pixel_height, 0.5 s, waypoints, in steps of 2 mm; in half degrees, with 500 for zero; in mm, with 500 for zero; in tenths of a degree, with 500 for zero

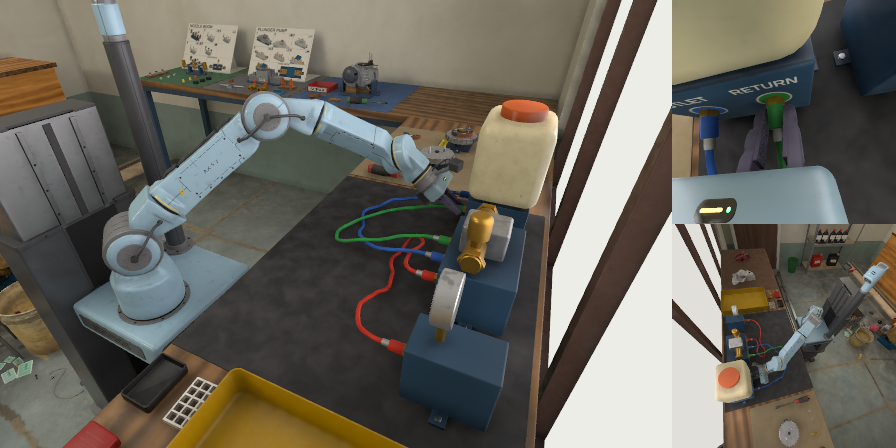R 287 487 796, 73 59 -35, -45 2 -90, 16. Base. Camera 1405, -1 55 83, 100 1 0

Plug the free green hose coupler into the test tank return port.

R449198471500500500523 B500500500
